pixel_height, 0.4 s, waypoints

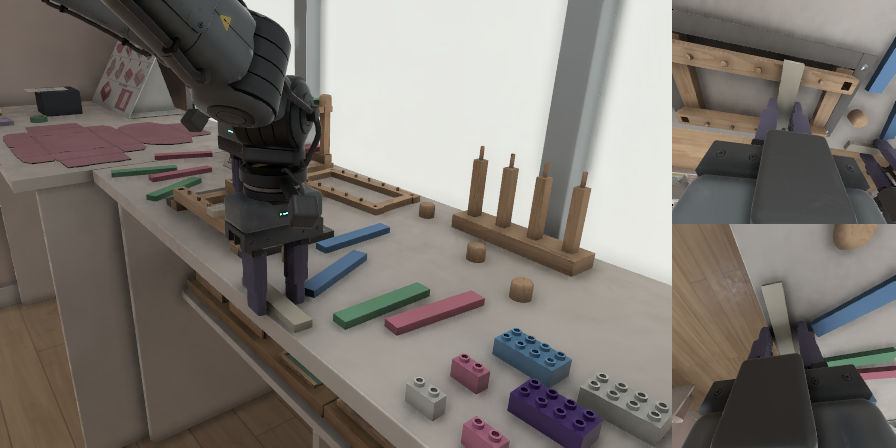R -62 296 529, 0 100 0, 82 0 57, 38. L -126 262 762, 0 100 0, 61 0 -79, 21. Base. Camera 308, 1 36 93, 100 -2 0

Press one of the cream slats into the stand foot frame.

R275294012500500500463 L248200045500502500515 B500500500
